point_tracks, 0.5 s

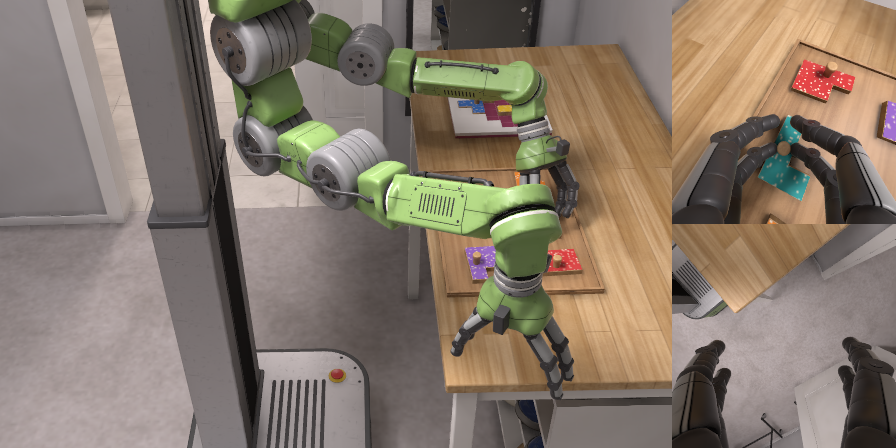R 242 188 1109, 8 77 63, 82 31 -48, 126, tips 18 -74 147, 18 74 147, -18 74 147, -18 -74 147. L 422 -22 1551, 27 96 9, -91 28 -29, 11, tips 18 14 146, 18 -13 147, -18 -15 147, -18 15 147. Base. Camera 1923, -4 -78 -63
0: (515.1, 297.3, 1.033)
1: (462.6, 339.3, 1.144)
2: (560.7, 380.4, 1.074)
3: (0.018, -0.074, 0.147)
4: (0.018, 0.074, 0.147)
5: (-0.018, 0.074, 0.147)
6: (-0.018, -0.074, 0.147)
10: (538.1, 151.6, 1.540)
11: (547.0, 214.0, 1.546)
12: (560.3, 209.5, 1.555)
13: (0.018, 0.014, 0.146)
14: (0.018, -0.013, 0.147)
15: (-0.018, -0.015, 0.147)
16: (-0.018, 0.015, 0.147)
base: (0.000, 0.000, 0.000)

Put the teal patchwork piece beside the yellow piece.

0: (515.2, 297.4, 1.033)
1: (462.7, 339.3, 1.144)
2: (560.8, 380.5, 1.074)
10: (538.1, 151.9, 1.540)
11: (549.3, 213.4, 1.548)
12: (557.9, 210.5, 1.554)
13: (0.018, 0.005, 0.147)
14: (0.018, -0.005, 0.147)
15: (-0.018, -0.016, 0.147)
16: (-0.018, 0.016, 0.147)
